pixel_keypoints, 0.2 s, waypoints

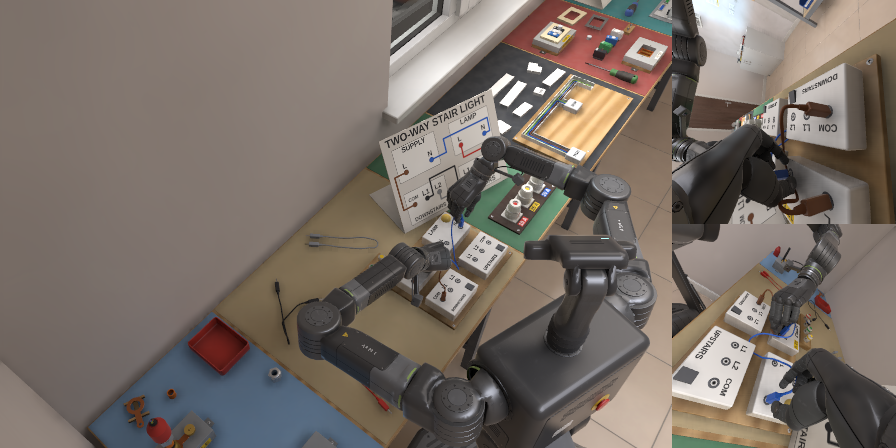R 368 -21 1660, 3 63 78, -79 49 -37, 10, tips 15 29 124, 15 64 126, 6 43 74, -10 40 66, -21 39 60. L 265 113 1600, -5 11 99, -99 13 -6, 9, tips 15 -30 124, 15 -64 125, 7 -43 74, -10 -41 66, -21 -39 60. Base. Camera 1379, -3 -63 -78

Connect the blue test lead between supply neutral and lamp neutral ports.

R631446500627485499622490501t500500500i500501500m500500499r500501500l500500500 L601550507588554507595553506t500500500i500500500m500500500r500500500l500500500 B500500500
